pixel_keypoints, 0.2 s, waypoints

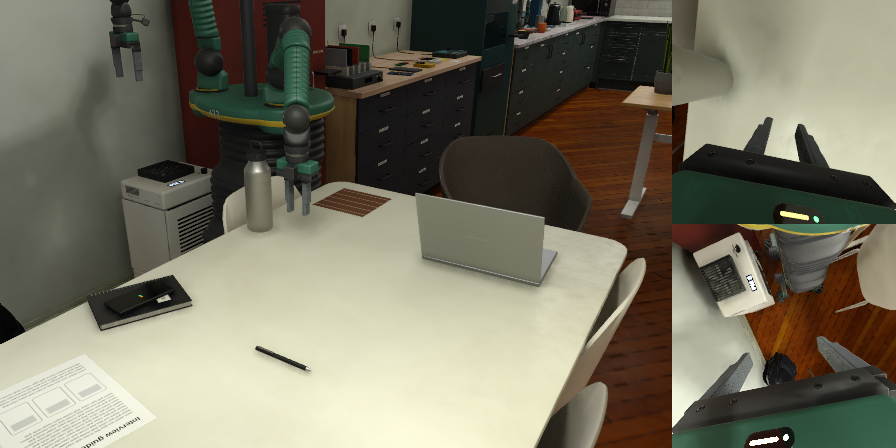R -710 -509 2046, 0 92 40, 76 26 -60, 110. L -107 -43 1693, -1 92 39, 88 20 -44, 40. Base. Camera 739, 0 -92 -39

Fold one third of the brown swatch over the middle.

R289224500284275500304281500 L461416500 B437500496
